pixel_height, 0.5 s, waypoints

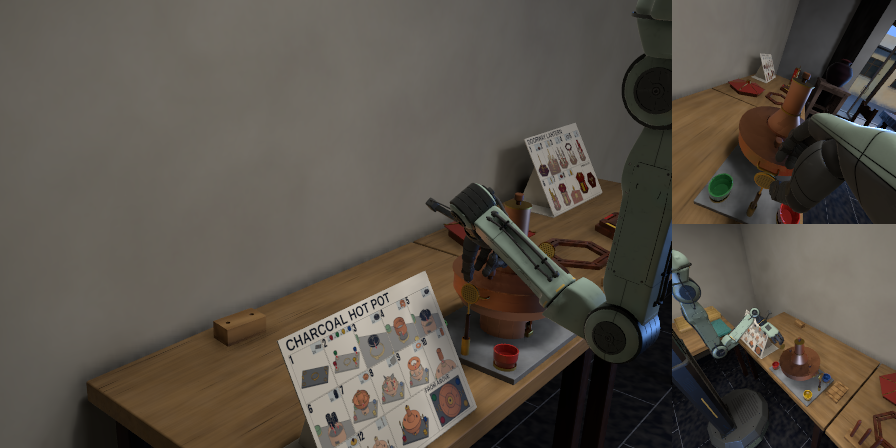R 320 640 1506, -11 96 27, 72 -11 68, 29, tips 19 32 148, 31 80 150, 8 80 149, -13 49 77. Base. Camera 872, 1 34 94, 100 -2 0

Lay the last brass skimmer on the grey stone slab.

R487266275509500490501t500500500i500500501m500499500r500499502 B499500500
